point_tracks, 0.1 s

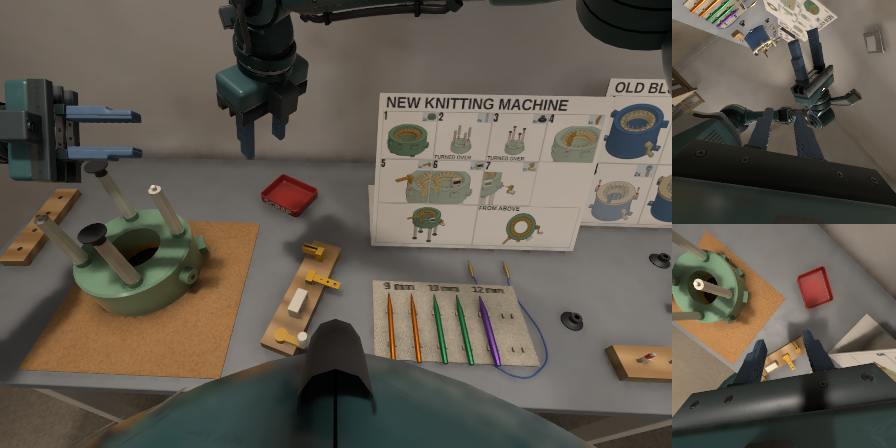R -108 -127 489, -20 50 84, 64 -58 50, 50. L -245 -105 383, 100 1 0, 1 -100 -6, 30. Base. Head 0 49. Camera 552, 0 -66 -75
0: (263.8, 65.8, 0.388)
1: (244.2, 149.3, 0.471)
2: (279.7, 128.0, 0.506)
10: (24.0, 133.1, 0.383)
11: (125.5, 111.8, 0.382)
12: (126.9, 155.3, 0.385)
base: (0.000, 0.000, 0.000)
head: (-0.001, 0.854)

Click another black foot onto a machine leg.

0: (264.6, 65.7, 0.388)
1: (244.8, 149.2, 0.471)
2: (280.2, 127.9, 0.506)
10: (24.4, 132.5, 0.383)
11: (126.1, 111.5, 0.382)
12: (127.4, 155.1, 0.385)
base: (-0.002, -0.032, -0.001)
